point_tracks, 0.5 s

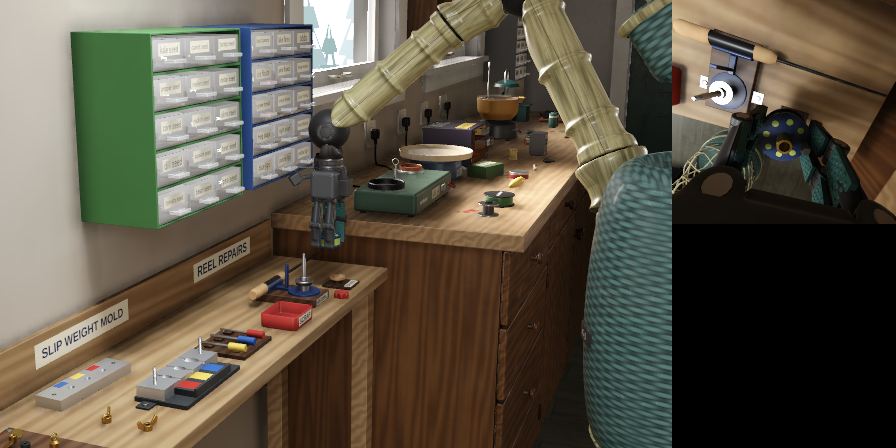R -16 27 2006, -1 97 23, 35 -22 91, 54. Camera 606, 1 -97 -23
0: (327.9, 180.7, 1.978)
1: (321.1, 239.7, 1.972)
2: (333.5, 231.9, 2.039)

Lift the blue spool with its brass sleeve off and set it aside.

0: (342.1, 197.6, 2.087)
1: (336.5, 253.0, 2.087)
2: (346.4, 246.0, 2.145)
